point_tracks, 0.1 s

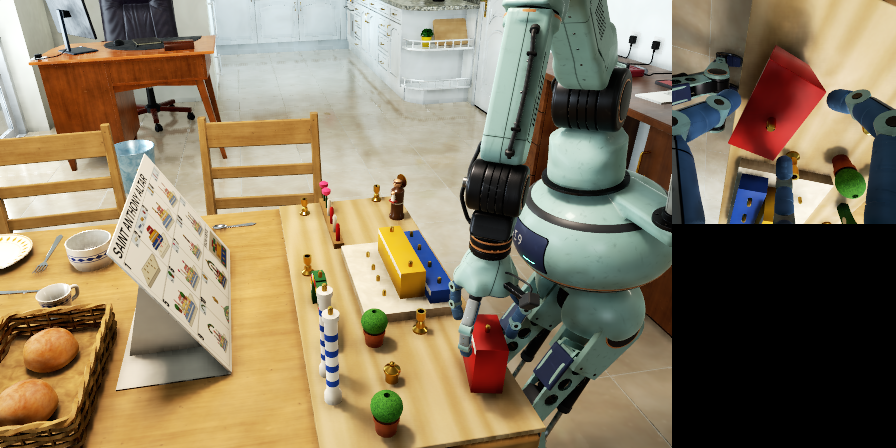R 230 171 866, 2 88 47, -100 -1 7, 85, tips 0 -51 147, 44 25 147, -44 26 147. Base. Camera 663, -2 -88 -47
0: (486.1, 266.1, 0.809)
1: (511.0, 329.7, 0.863)
2: (444.7, 328.1, 0.870)
3: (0.000, -0.051, 0.147)
4: (0.044, 0.025, 0.147)
5: (-0.044, 0.026, 0.147)
base: (0.000, 0.000, 0.000)

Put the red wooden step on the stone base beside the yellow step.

0: (485.7, 270.8, 0.814)
1: (510.6, 333.9, 0.867)
2: (444.4, 332.3, 0.874)
4: (0.043, 0.025, 0.147)
5: (-0.043, 0.025, 0.147)
